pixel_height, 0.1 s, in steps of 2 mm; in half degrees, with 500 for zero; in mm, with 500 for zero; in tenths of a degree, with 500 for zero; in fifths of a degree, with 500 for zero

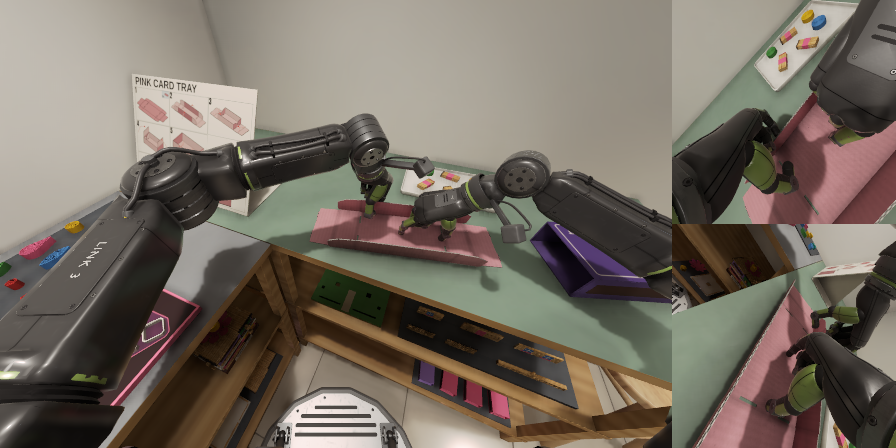R 204 392 357, 6 98 20, -98 1 20, 52, tips 13 2 124, 12 95 124, 6 44 73, -10 41 65, -21 39 59. L 98 371 418, -6 99 -12, -48 -14 -87, 26, tips 16 -19 107, 16 -77 108, 6 -43 74, -10 -40 66, -21 -39 60. Base. Head 0 45. Camera 1207, 0 71 71, 100 0 0

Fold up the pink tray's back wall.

R421239399497500495502t502498500i503498501m500500500r500500500l500500500 L374216414499500500498t500500500i501505499m500500500r500500500l500500500 B500500500
